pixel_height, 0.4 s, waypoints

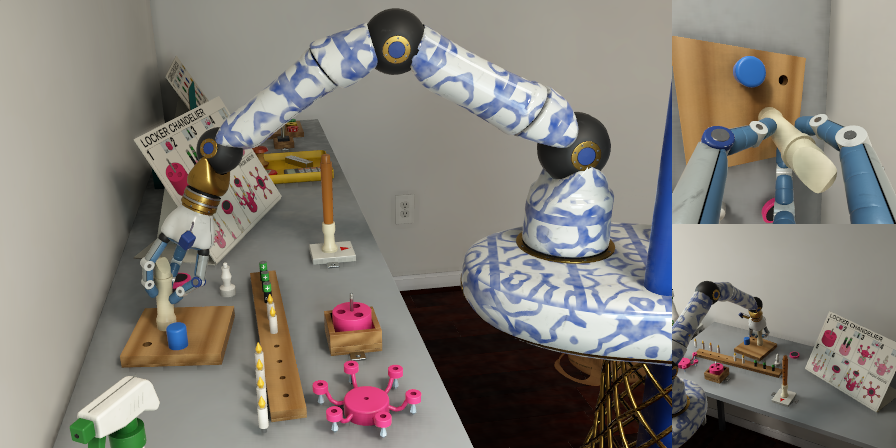R -300 534 1074, -41 89 -20, -85 -29 43, 24, tips 0 -17 147, 18 11 146, -18 11 146. Camera 623, -1 37 93, 100 3 0

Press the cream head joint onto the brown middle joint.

R165283100501500501485t500507497i491495496m508495496
